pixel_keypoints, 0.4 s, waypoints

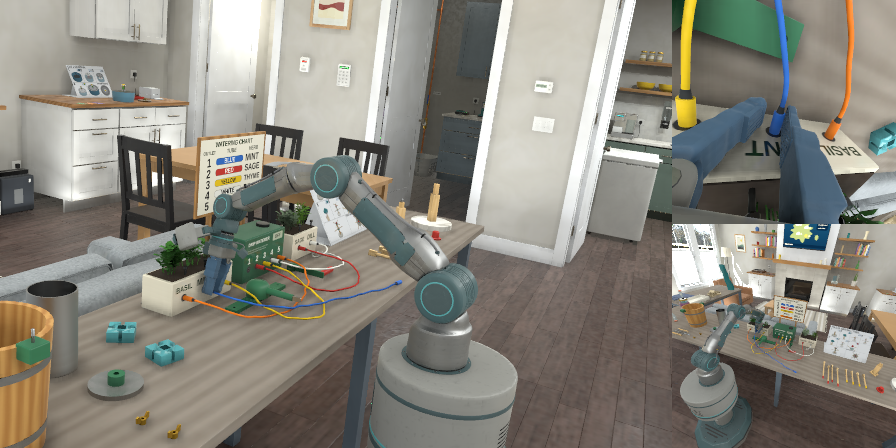R -371 193 1853, -26 97 2, -38 -8 -92, 24. Base. Camera 743, 11 -96 -25

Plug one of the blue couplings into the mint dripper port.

R401517500394575503385575504
